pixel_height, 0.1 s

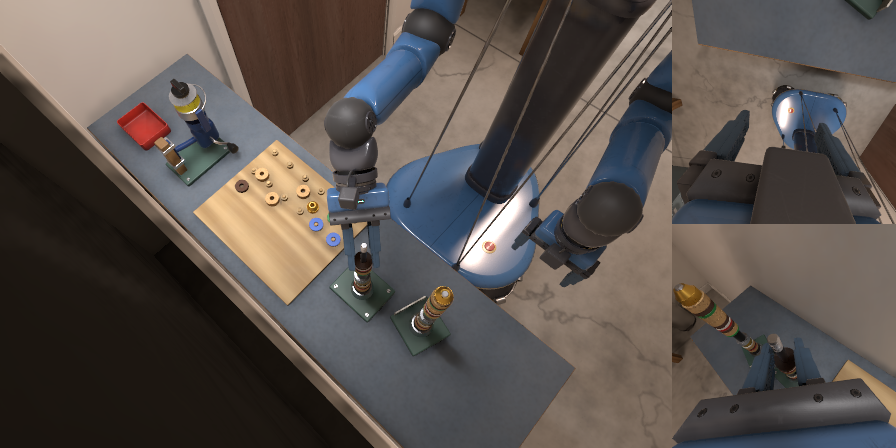R 15 675 223, 8 66 -74, -100 1 -10, 29. L 350 767 248, 0 100 0, -72 0 70, 94. Base. Camera 892, -4 92 39, 100 5 0

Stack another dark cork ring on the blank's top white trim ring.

R362259218500500500513 L542259125 B500500500
